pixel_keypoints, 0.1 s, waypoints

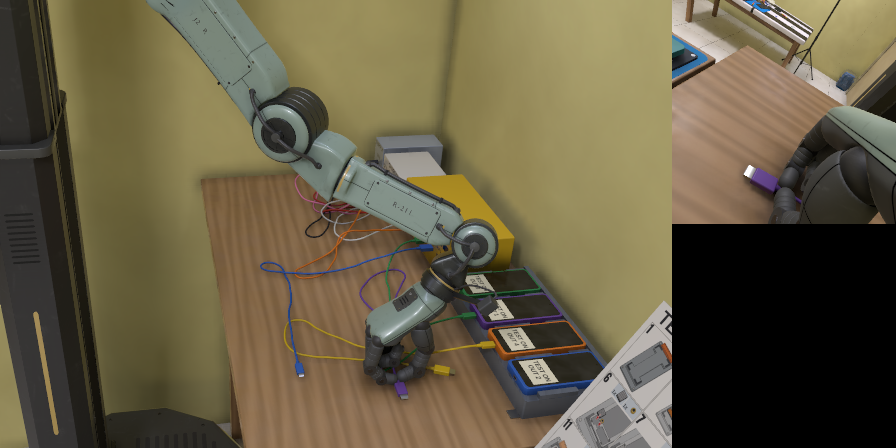R 97 256 1251, -1 92 40, -98 7 -18, 0, tips 22 47 129, 25 64 131, 8 52 87, -13 49 78. Base. Camera 830, 5 -87 -49

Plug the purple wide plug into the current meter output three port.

R562634474t501505498i500496498m500500499r500500499 B500500500
